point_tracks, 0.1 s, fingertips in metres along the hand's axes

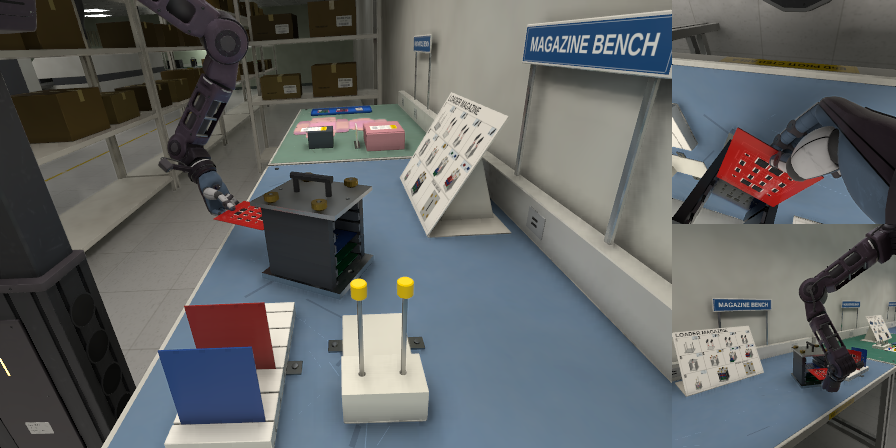R -229 -30 834, 75 33 -57, 0 86 50, 0, tips 12 35 104, 20 43 105, 5 43 105, -9 36 47, -18 35 43. Base. Camera 415, -6 -90 -43
0: (200.4, 193.4, 0.902)
1: (230.0, 205.2, 0.829)
2: (231.2, 213.2, 0.839)
3 thumb: (0.012, 0.035, 0.104)
4 index: (0.020, 0.043, 0.105)
5 middle: (0.005, 0.043, 0.105)
6 ring: (-0.009, 0.036, 0.047)
7 little: (-0.018, 0.035, 0.043)
base: (0.000, 0.000, 0.000)

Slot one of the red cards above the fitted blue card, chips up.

0: (204.5, 194.1, 0.897)
1: (234.6, 206.2, 0.824)
2: (235.8, 214.2, 0.834)
3 thumb: (0.019, 0.071, 0.079)
4 index: (0.014, 0.022, 0.093)
5 middle: (0.004, 0.025, 0.093)
